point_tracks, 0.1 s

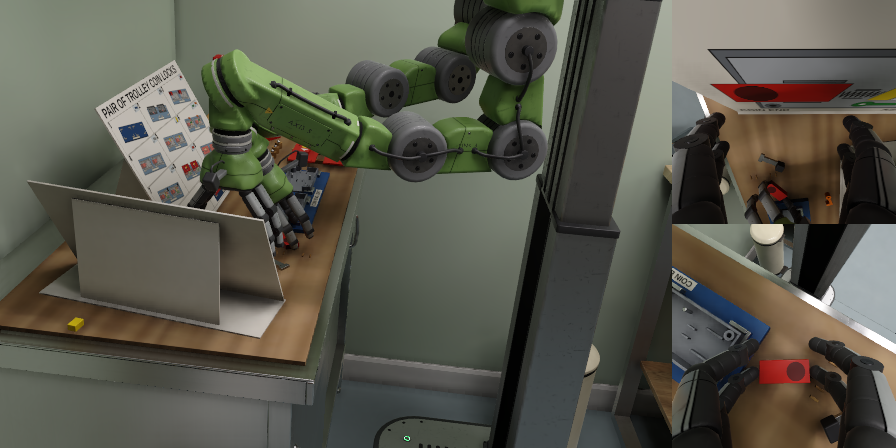R -84 11 1398, 36 75 56, 45 39 -80, 55, tips 18 -35 146, 18 36 146, -18 38 147, -18 -38 147. L -169 20 1167, -6 91 41, -96 -17 23, 126, tips 18 74 147, 18 -74 147, -18 -74 147, -18 74 147. Base. Camera 621, 6 -91 -41
0: (266.0, 180.6, 1.331)
1: (283.9, 221.4, 1.428)
2: (299.5, 236.7, 1.368)
3: (0.018, -0.035, 0.146)
4: (0.018, 0.036, 0.146)
5: (-0.018, 0.038, 0.147)
6: (-0.018, -0.038, 0.147)
10: (231.0, 165.2, 1.118)
11: (189.5, 227.3, 1.184)
12: (273.0, 243.4, 1.150)
13: (0.018, 0.074, 0.147)
14: (0.018, -0.074, 0.147)
15: (-0.018, -0.074, 0.147)
16: (-0.018, 0.074, 0.147)
base: (0.000, 0.000, 0.000)

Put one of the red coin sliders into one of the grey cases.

0: (266.1, 180.7, 1.331)
1: (286.3, 223.8, 1.419)
2: (297.0, 234.3, 1.378)
3: (0.018, -0.023, 0.144)
4: (0.018, 0.018, 0.143)
5: (-0.018, 0.019, 0.143)
6: (-0.018, -0.019, 0.143)
